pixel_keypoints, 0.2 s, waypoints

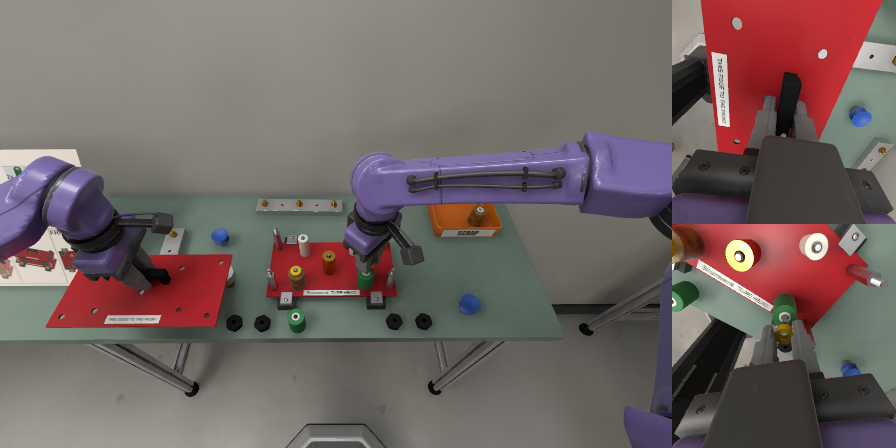R 62 72 597, 0 62 78, 70 -55 44, 20. L -339 93 545, 0 62 78, -1 -78 62, 20. Base. Head 0 52. Camera 637, 0 -62 -78

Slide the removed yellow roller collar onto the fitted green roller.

R536505523527564527534556512 L267517494310569484306585506 E499500
